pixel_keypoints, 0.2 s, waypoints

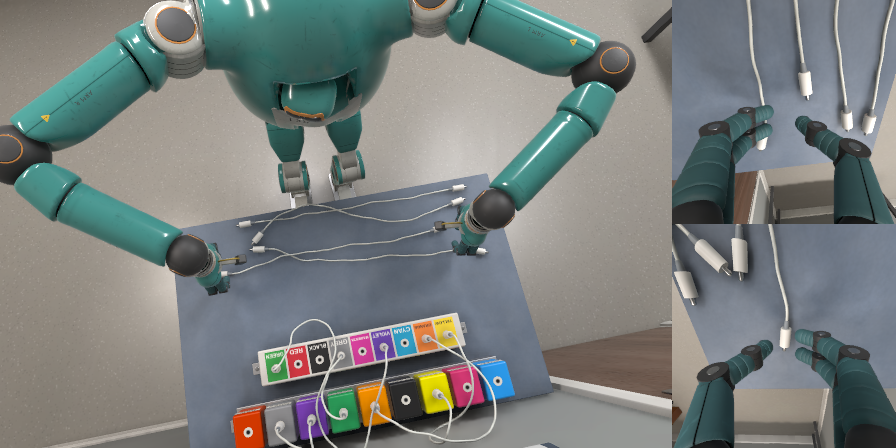R -269 110 948, -3 23 97, 19 96 -22, 24, tips 0 -21 145, 12 20 147, -12 20 147. L 293 26 968, 3 23 97, -1 -97 23, 24, tips 0 21 145, 12 -19 146, -12 -20 146. Base. Camera 992, 0 -26 -97

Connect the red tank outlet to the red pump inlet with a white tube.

R369558500382553501385585499t500500500i500500500m500500500 L625489509609495507613517509t500501500i500499500m500499500 B500500500
